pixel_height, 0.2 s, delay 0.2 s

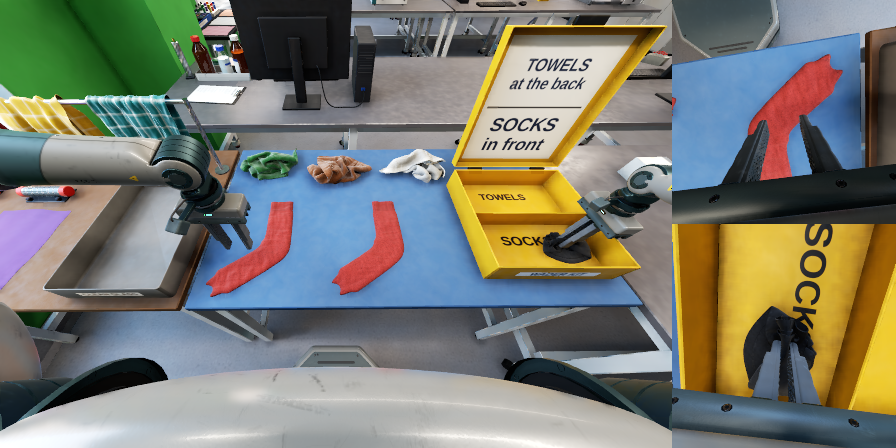R 723 611 367, 0 100 0, 0 0 100, 10. L -254 502 296, 0 100 0, -100 0 0, 44. Base. Head 0 54. Camera 653, 0 81 58, 100 0 0

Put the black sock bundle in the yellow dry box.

R563241041500500500550 L237242152 B500500500
